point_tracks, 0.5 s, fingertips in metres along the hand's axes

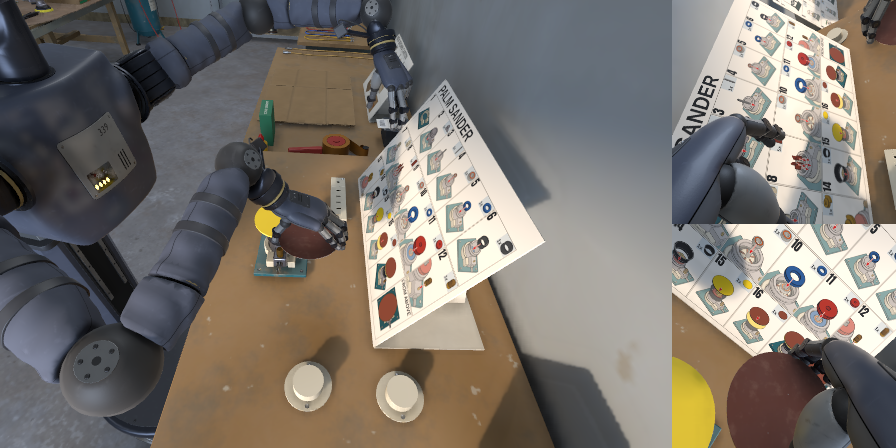R -53 29 686, -1 71 71, 100 -6 7, 96, tips 16 -23 117, 21 113 120, 4 111 123, -13 109 120, -27 102 104. L 115 -271 828, -6 71 70, -47 -64 60, 96, tips 15 12 123, 24 -105 124, 7 -107 125, -10 -40 66, -21 -39 59. Base. Camera 656, 6 -71 -70
0: (306.3, 191.9, 0.602)
1: (280.5, 238.9, 0.682)
2: (337.3, 235.6, 0.691)
3 thumb: (0.016, -0.023, 0.117)
4 index: (0.021, 0.113, 0.120)
5 middle: (0.004, 0.111, 0.123)
6 ring: (-0.013, 0.109, 0.120)
7 little: (-0.027, 0.102, 0.104)
10: (390.3, 62.5, 0.743)
11: (369.1, 103.2, 0.863)
12: (395.3, 124.2, 0.793)
13 thumb: (0.015, 0.012, 0.123)
14 index: (0.024, -0.105, 0.124)
15 middle: (0.007, -0.107, 0.125)
16 ring: (-0.010, -0.040, 0.066)
17 little: (-0.021, -0.039, 0.059)
base: (0.000, 0.000, 0.000)

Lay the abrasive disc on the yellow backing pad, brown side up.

0: (275.8, 162.5, 0.667)
1: (255.0, 209.2, 0.745)
2: (307.2, 205.1, 0.758)
3 thumb: (0.015, -0.021, 0.117)
4 index: (0.021, 0.110, 0.121)
5 middle: (0.004, 0.109, 0.123)
6 ring: (-0.013, 0.109, 0.121)
7 little: (-0.028, 0.104, 0.102)
10: (390.2, 62.8, 0.744)
11: (369.0, 103.4, 0.863)
12: (395.2, 124.4, 0.793)
14 index: (0.024, -0.106, 0.124)
15 middle: (0.007, -0.106, 0.125)
